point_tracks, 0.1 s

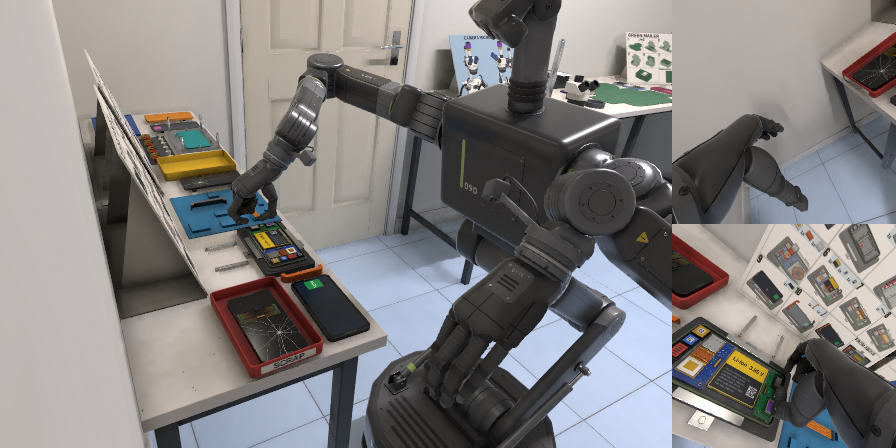R -178 -2 1025, -5 88 47, -89 18 -42, 13, tips 17 27 107, 18 67 108, 6 44 74, -10 40 66, -22 40 59. L 156 162 553, -5 87 49, 85 -21 47, 96, tips 15 12 123, 21 -106 124, 4 -106 125, -13 -107 122, -28 -104 102. Base. Camera 1341, 6 -87 -49
0: (251.2, 170.6, 0.969)
1: (260.3, 220.8, 1.032)
2: (245.8, 223.4, 1.018)
3: (0.017, 0.027, 0.107)
4: (0.018, 0.067, 0.108)
5: (0.006, 0.044, 0.074)
6: (-0.010, 0.040, 0.066)
7: (-0.022, 0.040, 0.059)
10: (490.2, 278.1, 0.494)
11: (502.1, 344.6, 0.580)
12: (430.7, 379.5, 0.525)
13: (0.015, 0.012, 0.123)
14: (0.021, -0.106, 0.124)
15: (0.004, -0.106, 0.125)
16: (-0.013, -0.107, 0.122)
17: (-0.028, -0.104, 0.102)
base: (0.000, 0.000, 0.000)

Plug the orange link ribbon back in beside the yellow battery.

0: (248.8, 163.8, 0.995)
1: (257.7, 213.8, 1.055)
2: (244.8, 216.0, 1.043)
3: (0.017, 0.029, 0.106)
4: (0.018, 0.065, 0.107)
6: (-0.010, 0.041, 0.065)
7: (-0.021, 0.039, 0.059)
10: (490.4, 278.0, 0.494)
11: (502.3, 344.6, 0.580)
12: (430.9, 379.4, 0.525)
